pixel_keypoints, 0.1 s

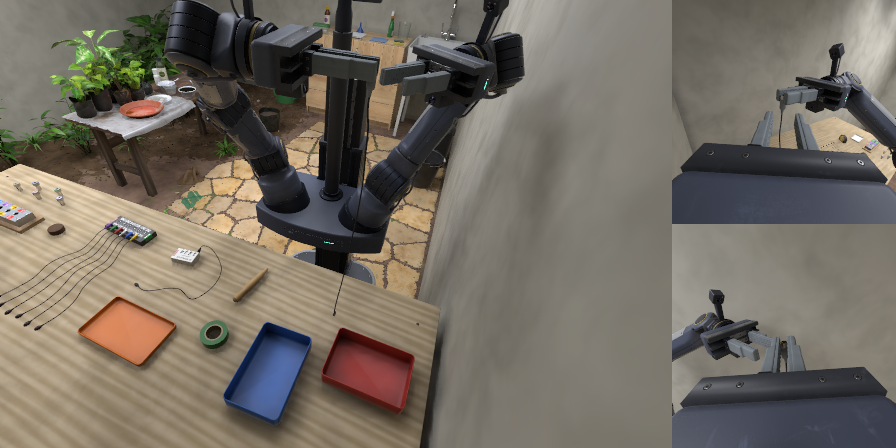R 37 -183 370, 96 23 -16, -27 63 -73, 10. L 82 -185 407, -82 34 -47, -57 -58 58, 30. Camera 1515, 7 -74 -67

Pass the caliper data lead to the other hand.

R436244500532263491529269509
